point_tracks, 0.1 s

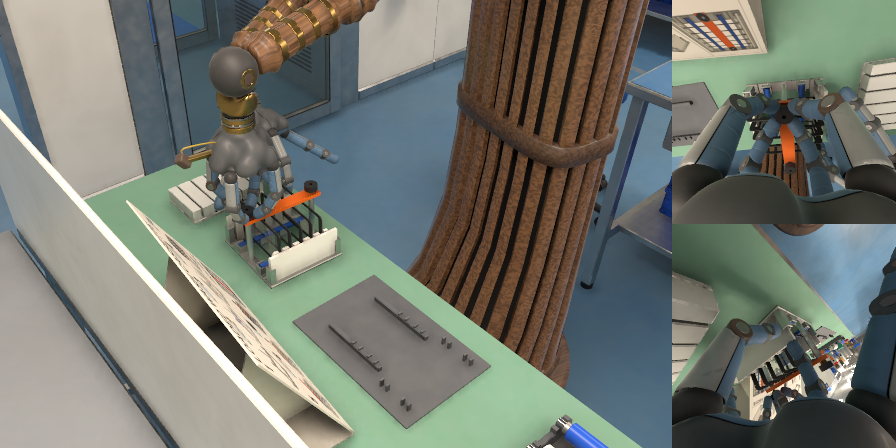R -115 -77 1502, 39 92 4, 45 -15 -88, 20, tips 0 -20 179, 146 0 157, 0 19 179, -146 0 157. L -169 -28 1330, 0 79 61, -97 -15 19, 23, tips 0 22 178, 22 -1 178, -1 -21 177, -21 0 178. Base. Camera 928, 0 -79 -62
0: (259.0, 135.4, 1.497)
1: (277.9, 188.8, 1.520)
2: (284.9, 185.2, 1.485)
3: (0.000, -0.020, 0.179)
4: (0.146, 0.000, 0.157)
5: (0.000, 0.019, 0.179)
6: (-0.146, 0.000, 0.157)
10: (240.7, 154.4, 1.257)
11: (235.1, 206.5, 1.335)
12: (256.7, 209.8, 1.326)
13: (0.000, 0.022, 0.178)
14: (0.022, -0.001, 0.178)
15: (-0.001, -0.021, 0.177)
16: (-0.021, 0.000, 0.178)
base: (0.000, 0.000, 0.000)

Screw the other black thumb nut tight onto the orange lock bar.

0: (259.2, 136.5, 1.499)
1: (279.1, 189.3, 1.516)
2: (283.5, 187.2, 1.494)
4: (0.146, 0.000, 0.158)
5: (-0.002, 0.014, 0.177)
10: (240.7, 154.2, 1.257)
11: (240.6, 204.8, 1.338)
12: (251.1, 210.8, 1.323)
13: (0.000, 0.017, 0.176)
14: (0.015, 0.001, 0.175)
15: (0.000, -0.016, 0.175)
16: (-0.015, 0.000, 0.175)
